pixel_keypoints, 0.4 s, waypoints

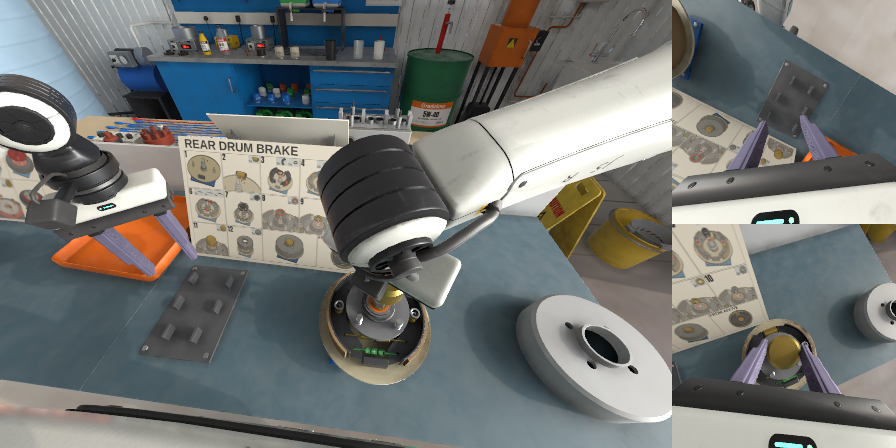R 87 86 364, 24 38 89, 81 43 -40, 60. L -308 65 416, 0 68 73, -87 37 -33, 60. Base. Head 6 47. Camera 537, 0 -68 -73

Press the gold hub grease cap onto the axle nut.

R541580581528581550565614565 L290482499310565500357538500 E503498
